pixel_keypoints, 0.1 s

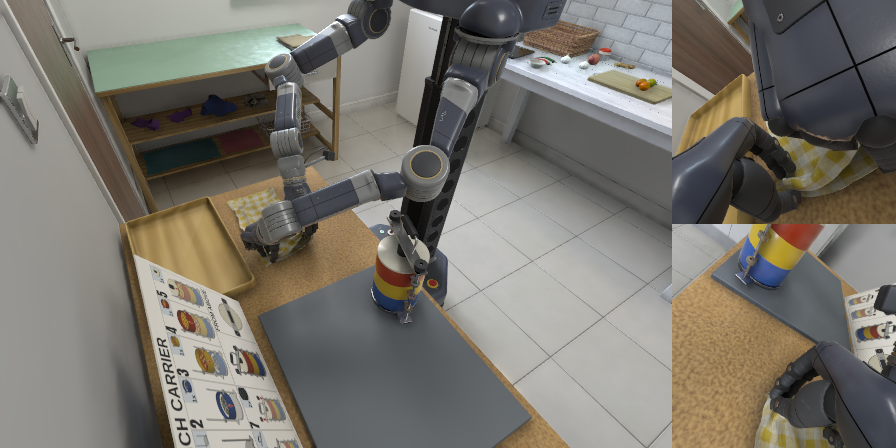R -74 20 942, -3 71 70, 34 67 -66, 0, tips 16 40 125, 23 48 124, 7 51 127, -10 42 56, -22 41 51. L -178 75 920, -3 72 69, 64 55 -54, 16, tips 13 -23 125, 21 -54 125, 4 -54 125, -10 -43 56, -22 -42 51. Base. Camera 707, 2 -72 -69

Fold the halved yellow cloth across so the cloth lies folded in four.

R470459500t501524490i499495497m498486493r500500500l500500500 L426492503434546506429537500t502489498i500499500m500500500r500500500l500500500 B500500500
